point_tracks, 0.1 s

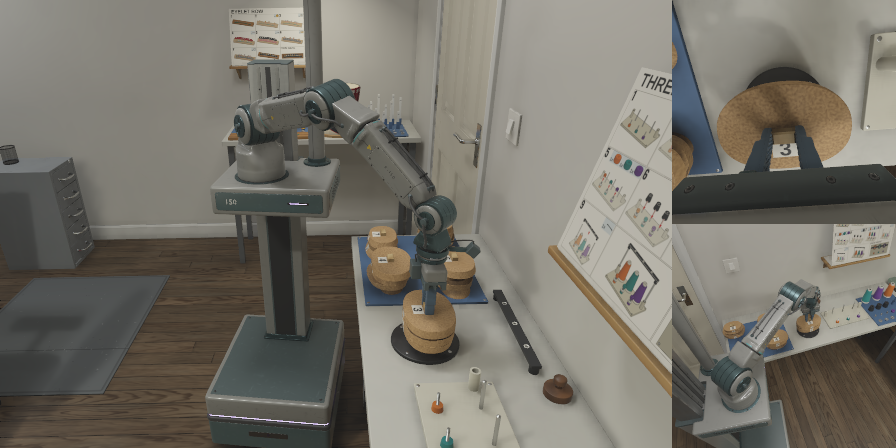R 209 184 1123, 1 91 42, 1 42 -91, 27. Base. Camera 740, -2 -91 -42
0: (430.8, 257.6, 1.072)
1: (425.2, 297.9, 1.144)
2: (429.0, 309.8, 1.101)
base: (0.000, 0.000, 0.000)

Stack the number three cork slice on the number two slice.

0: (430.7, 259.1, 1.072)
1: (425.4, 300.3, 1.141)
2: (428.5, 310.2, 1.105)
